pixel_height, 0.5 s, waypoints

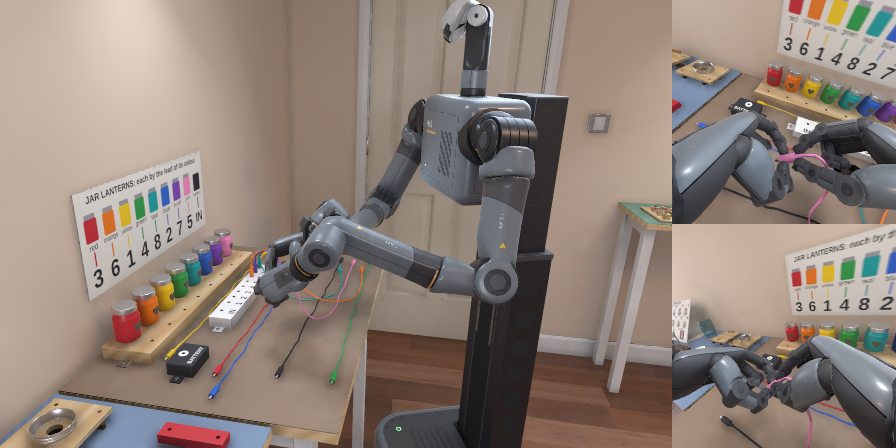R -126 472 1018, -7 69 -72, -100 -8 3, 0, tips 24 41 122, 25 60 123, 6 44 75, -13 40 66. L -129 494 993, -3 71 70, 91 -27 31, 0, tips 17 -35 107, 25 -58 109, 6 -45 63, -14 -43 56. Base. Camera 617, 0 31 95, 100 -1 0

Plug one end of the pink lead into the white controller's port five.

R279278145t501508497i500494498m500500500r500500500 L277291123500500500507t500504500i500495500m500500500r500500500 B500500500
